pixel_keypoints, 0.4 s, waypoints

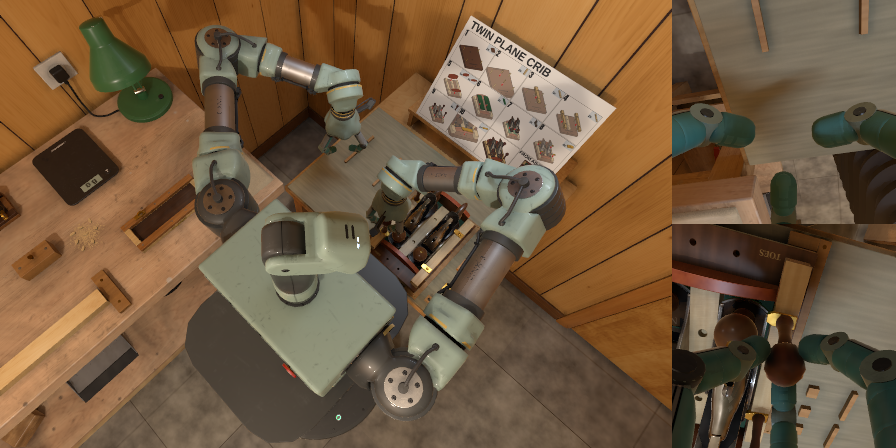R 135 -8 1127, 0 39 92, -49 -80 34, 23, tips 0 -19 147, 17 10 147, -17 10 148. L 17 -216 1178, 0 39 92, 91 38 -16, 40, tips 0 28 133, 24 -14 132, -24 -14 133. Base. Camera 1153, 0 -39 -92

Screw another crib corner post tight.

R555464500550501502549487498t500508495i489494494m512494493 L506342500514387500496377499t500500500i500500500m501501500 B500500500
